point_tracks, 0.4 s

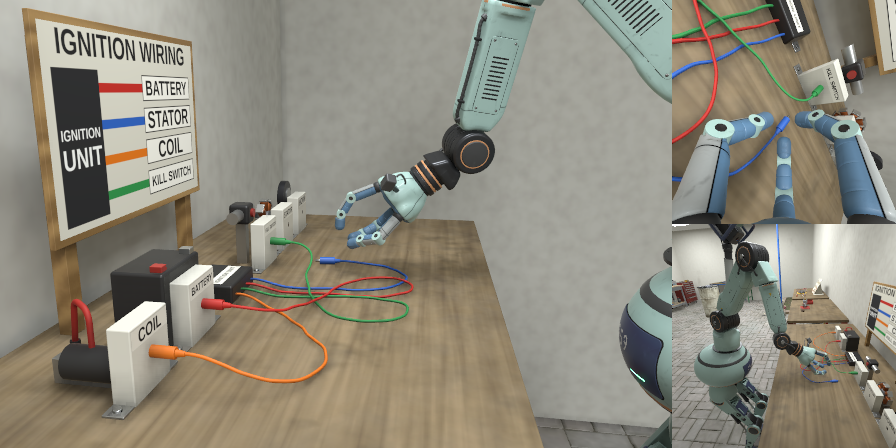R 26 18 1003, -79 59 19, -25 -59 77, 29, tips 0 -22 146, 20 12 147, -20 11 146. Base. Camera 317, 0 -97 -23
0: (404.2, 192.6, 0.980)
1: (353.5, 241.3, 0.984)
2: (346.0, 224.7, 1.022)
3: (0.000, -0.022, 0.146)
4: (0.020, 0.012, 0.147)
5: (-0.020, 0.011, 0.146)
base: (0.000, 0.000, 0.000)

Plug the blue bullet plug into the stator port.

0: (405.8, 196.2, 1.016)
1: (358.8, 245.0, 1.019)
2: (350.6, 229.1, 1.057)
3: (0.000, -0.023, 0.146)
4: (0.019, 0.011, 0.147)
5: (-0.019, 0.011, 0.146)
